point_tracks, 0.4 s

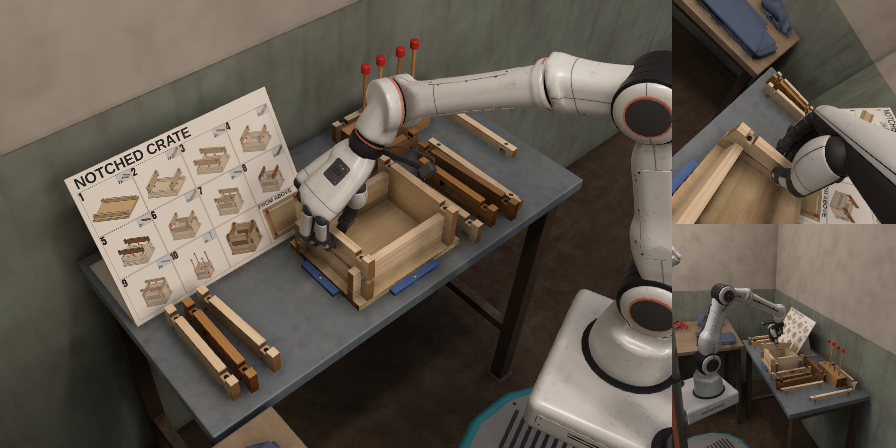R -5 19 1397, -4 54 84, -78 50 -36, 10, tips 22 50 176, 34 82 178, 10 82 178, -14 61 80, -31 59 72. Base. Camera 1925, 0 -69 -72
0: (334.7, 196.7, 1.296)
1: (338.5, 229.1, 1.402)
2: (325.8, 237.3, 1.391)
3: (0.022, 0.050, 0.176)
4: (0.034, 0.082, 0.178)
5: (0.010, 0.082, 0.178)
6: (-0.014, 0.061, 0.080)
7: (-0.031, 0.059, 0.072)
base: (0.000, 0.000, 0.000)

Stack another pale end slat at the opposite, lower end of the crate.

0: (335.2, 199.7, 1.300)
1: (339.6, 231.3, 1.407)
2: (325.6, 240.4, 1.395)
3: (0.022, 0.049, 0.176)
4: (0.034, 0.084, 0.178)
5: (0.010, 0.084, 0.177)
6: (-0.015, 0.061, 0.080)
7: (-0.030, 0.059, 0.073)
